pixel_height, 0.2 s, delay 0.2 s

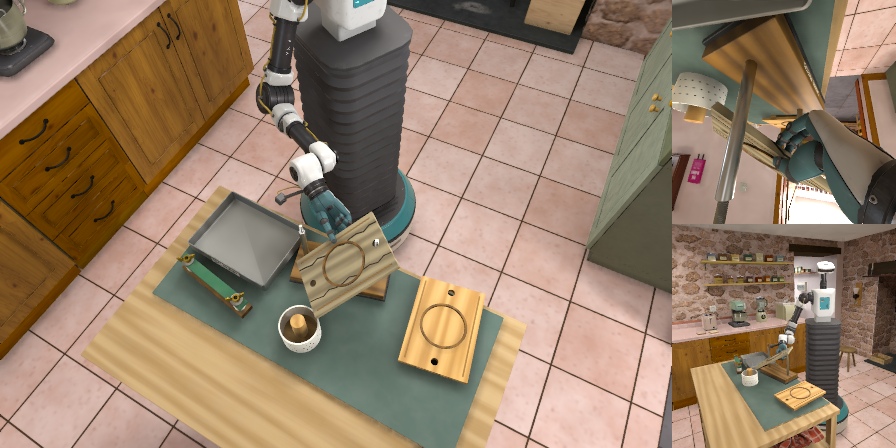R -50 1013 573, 24 -25 -94, 47 87 -11, 6, tips 16 34 124, 24 55 124, 4 55 123, -10 42 56, -22 41 51. Base. Camera 1167, -4 85 53, 100 5 0

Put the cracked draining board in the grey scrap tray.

R332236178491503521494t504533484i496485494m501487493r500500500l501499500 B500500500
